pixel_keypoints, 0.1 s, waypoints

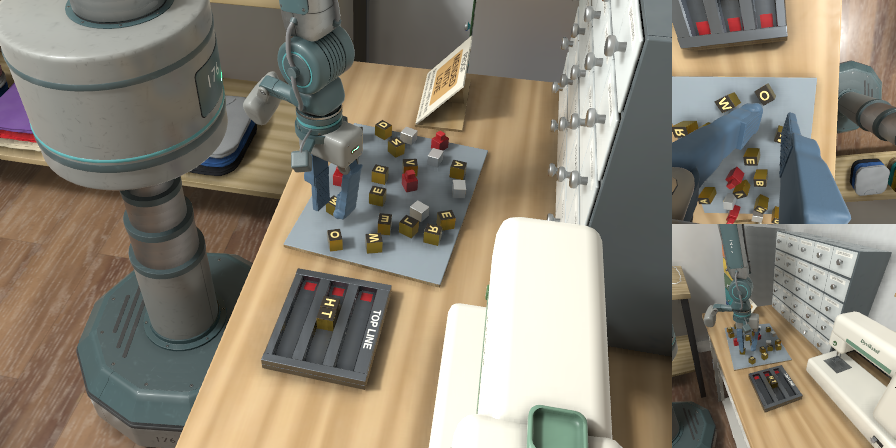R -18 -35 1114, 3 72 69, -80 -40 45, 28. Camera 1581, -2 -71 -70

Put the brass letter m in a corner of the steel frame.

R486358519502460519477443517
